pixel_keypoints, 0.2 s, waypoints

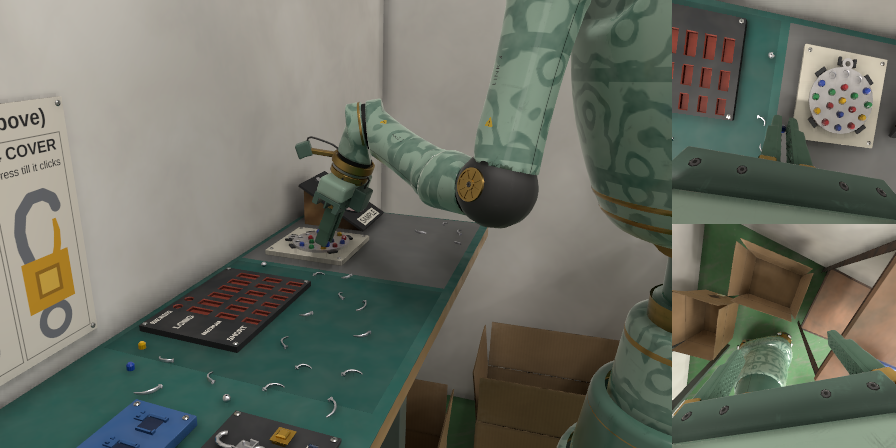R 648 -170 1250, 1 95 31, 97 -8 21, 110. L -19 22 997, -32 83 45, 45 -28 85, 8. Base. Camera 392, -1 -95 -31

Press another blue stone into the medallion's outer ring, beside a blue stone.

R806296500 L496419542477504536472509543 B500500500
